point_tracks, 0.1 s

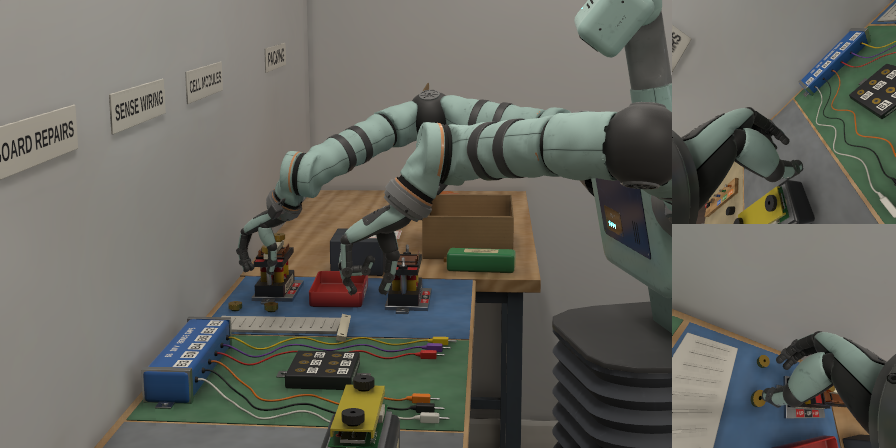R -140 78 2041, 2 98 20, -80 -10 59, 38, tips 13 14 105, 20 64 106, 5 65 105. L 42 82 1470, 2 98 21, 100 -1 -4, 16, tips 12 -19 104, 13 -59 105, 5 -36 62. Base. Camera 588, -2 -98 -21
0: (255.5, 200.8, 2.017)
1: (270.2, 267.6, 2.024)
2: (246.0, 263.6, 2.058)
3: (0.013, 0.014, 0.105)
4: (0.020, 0.064, 0.106)
5: (0.005, 0.065, 0.105)
10: (365.4, 195.5, 1.446)
11: (380.5, 285.3, 1.470)
12: (353.0, 285.5, 1.471)
13: (0.012, -0.019, 0.104)
14: (0.013, -0.059, 0.105)
15: (0.005, -0.036, 0.062)
base: (0.000, 0.000, 0.000)

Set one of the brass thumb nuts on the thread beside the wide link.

0: (242.4, 208.2, 2.049)
1: (254.1, 274.5, 2.053)
2: (235.6, 269.2, 2.094)
4: (0.020, 0.063, 0.106)
5: (0.005, 0.064, 0.105)
10: (365.5, 195.6, 1.445)
11: (380.6, 285.4, 1.470)
12: (353.0, 285.7, 1.471)
13: (0.013, -0.020, 0.104)
14: (0.013, -0.058, 0.105)
base: (0.000, 0.000, 0.001)
